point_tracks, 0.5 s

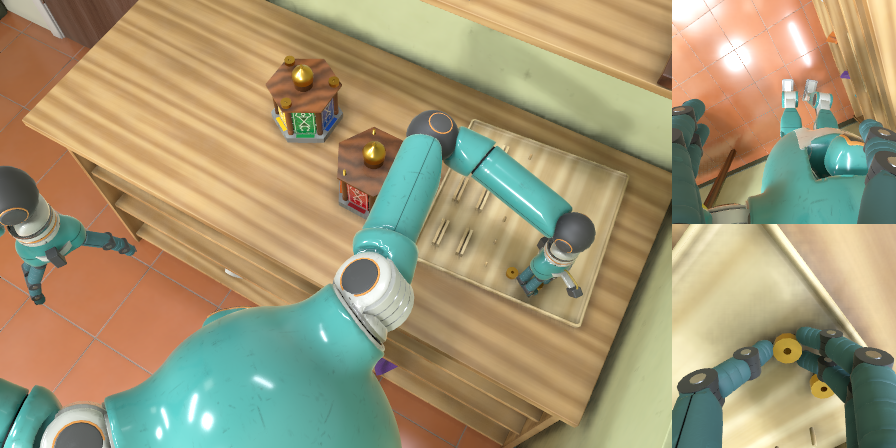R 424 121 1306, 4 45 89, -90 39 -16, 18, tips 0 -17 146, 12 18 146, -12 18 146. L -392 71 966, 3 45 89, 88 -43 19, 126, tips 0 75 145, 12 -74 147, -12 -74 147. Base. Camera 1257, -3 -45 -89
0: (554.3, 258.0, 1.199)
1: (546.3, 277.5, 1.309)
2: (530.6, 285.0, 1.303)
3: (0.000, -0.017, 0.146)
4: (0.012, 0.018, 0.146)
5: (-0.012, 0.018, 0.146)
10: (46.9, 235.5, 0.859)
11: (126.0, 248.2, 0.980)
12: (35.3, 290.4, 0.953)
13: (0.000, 0.075, 0.145)
14: (0.012, -0.074, 0.147)
15: (-0.012, -0.074, 0.147)
base: (0.000, 0.000, 0.000)

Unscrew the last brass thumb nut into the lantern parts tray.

0: (556.0, 255.7, 1.189)
1: (549.5, 274.6, 1.300)
2: (530.1, 283.9, 1.292)
3: (0.000, -0.023, 0.145)
4: (0.012, 0.021, 0.147)
5: (-0.012, 0.021, 0.146)
10: (46.7, 235.5, 0.859)
11: (125.8, 248.2, 0.980)
12: (35.0, 290.4, 0.953)
